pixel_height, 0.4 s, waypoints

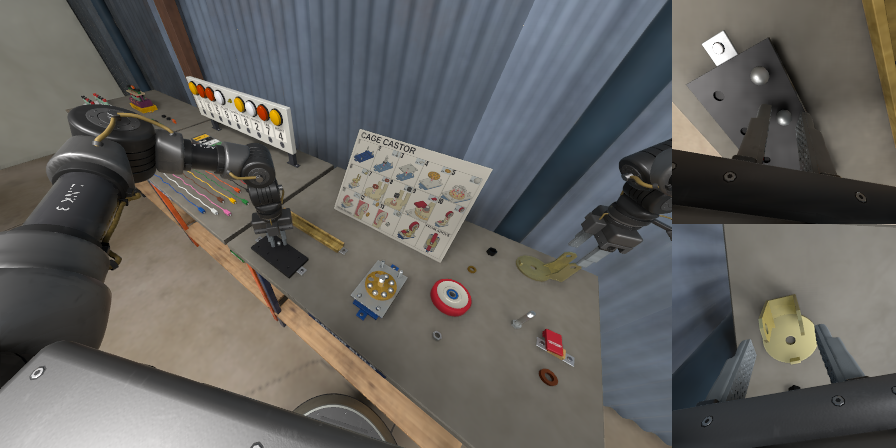R 656 486 364, 0 100 0, -38 0 -93, 60. L -187 567 468, 0 100 0, 98 0 21, 27. Base. Camera 595, 0 72 70, 100 0 0

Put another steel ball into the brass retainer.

R579251109 L278241028500500500485 B500500501
